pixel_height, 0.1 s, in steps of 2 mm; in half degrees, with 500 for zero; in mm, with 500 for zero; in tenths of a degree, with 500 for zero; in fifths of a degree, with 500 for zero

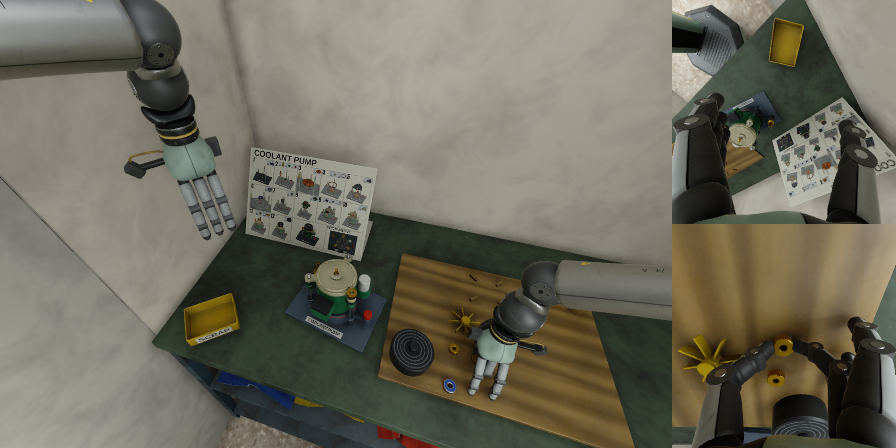R 347 746 278, -1 100 0, -22 0 -98, 18, tips 0 -19 144, 23 78 145, 0 16 146, -23 78 145. L -255 394 445, 0 100 -1, -51 0 86, 126, tips 0 76 145, 23 -74 147, 0 -74 147, -23 -74 147. Base. Head -1 45. Camera 1619, 0 71 70, 100 0 0

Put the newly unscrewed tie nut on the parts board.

R477358435t500499500i500500500m500501500r500500500 L207203613500500500500 B500500500
